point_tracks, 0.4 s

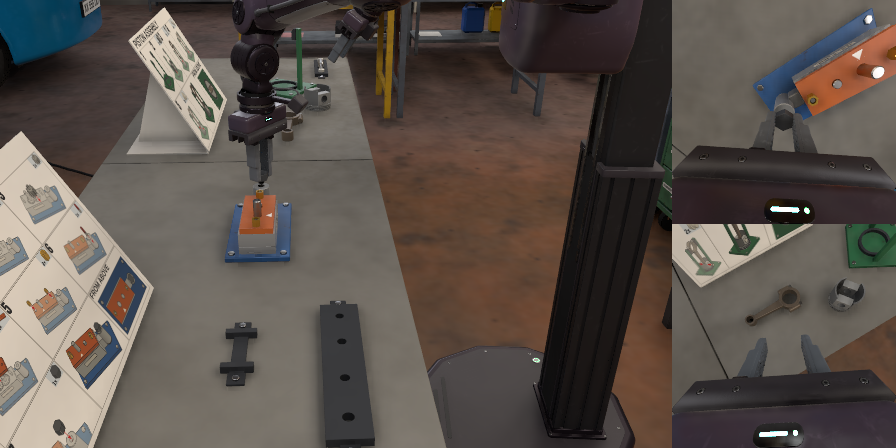R 6 -411 1612, -50 64 58, 40 -42 81, 45. L -140 -97 1241, 0 89 46, -55 38 -74, 22. Base. Camera 576, 0 -89 -46
0: (363.3, 12.2, 1.543)
1: (331.9, 56.1, 1.586)
2: (342.5, 50.3, 1.638)
10: (256.5, 108.5, 1.186)
11: (252.5, 174.5, 1.226)
12: (266.9, 167.2, 1.257)
base: (0.000, 0.000, 0.000)

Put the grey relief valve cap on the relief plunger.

0: (363.4, 12.2, 1.542)
1: (331.9, 56.1, 1.586)
2: (342.5, 50.3, 1.638)
10: (255.9, 112.5, 1.189)
11: (255.8, 176.2, 1.237)
12: (262.7, 172.7, 1.252)
